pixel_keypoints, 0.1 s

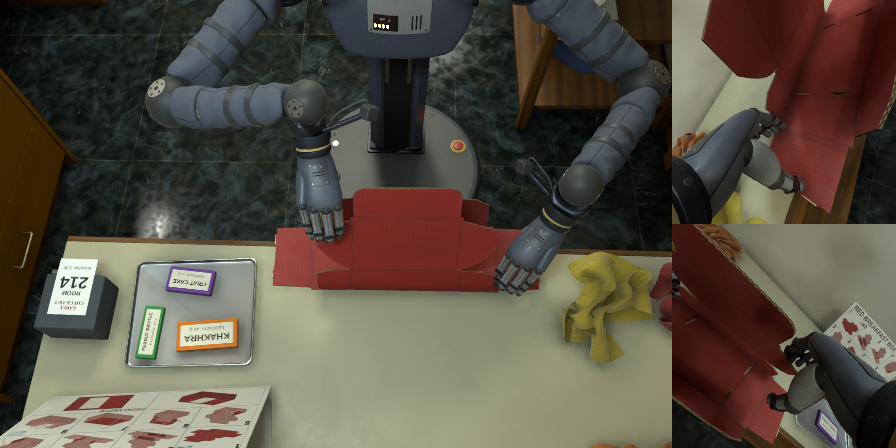R -5 -15 1162, 8 48 87, 13 86 -49, 59, tips 15 10 124, 20 83 126, 4 84 125, -12 85 122, -27 87 109. L 355 78 1266, 7 44 90, 70 -66 27, 84, tips 14 3 125, 21 -97 126, 4 -96 125, -12 -97 122, -28 -96 106. Base. Camera 1218, -7 -42 -90

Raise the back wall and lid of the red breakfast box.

R488411534490445528501491530t500499500i501499499m500500500r500499500l500500500 L688526511694533511659590511t504499500i500501500m498493501r500500500l500498499 B500500500
